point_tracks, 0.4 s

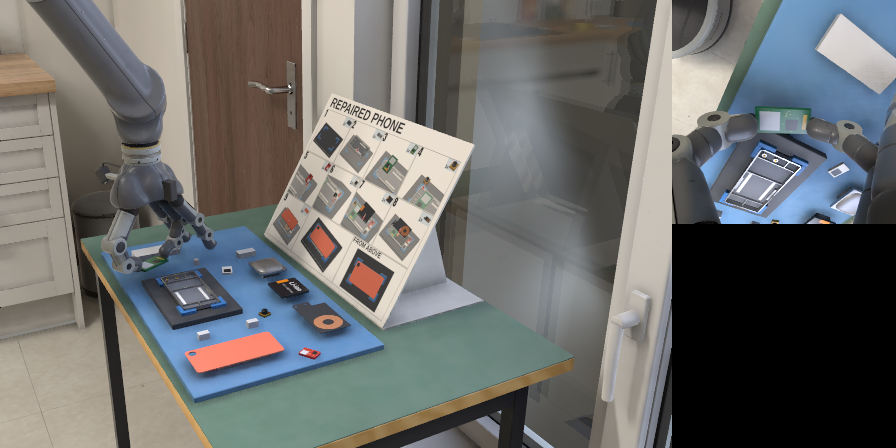R -308 62 1261, -1 93 36, 54 -30 78, 45, tips 0 -37 158, 30 111 168, 0 32 160, -30 111 167. Base. Camera 553, 0 -93 -36
0: (144.4, 192.3, 1.217)
1: (135.9, 267.1, 1.235)
2: (164.5, 253.9, 1.286)
3: (0.000, -0.037, 0.158)
4: (0.030, 0.111, 0.168)
5: (0.000, 0.032, 0.160)
6: (-0.030, 0.111, 0.167)
base: (0.000, 0.000, 0.000)

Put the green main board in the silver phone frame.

0: (151.3, 192.3, 1.200)
1: (155.7, 267.4, 1.221)
2: (159.3, 255.0, 1.267)
3: (0.000, -0.035, 0.158)
4: (0.030, 0.116, 0.164)
5: (0.000, 0.029, 0.159)
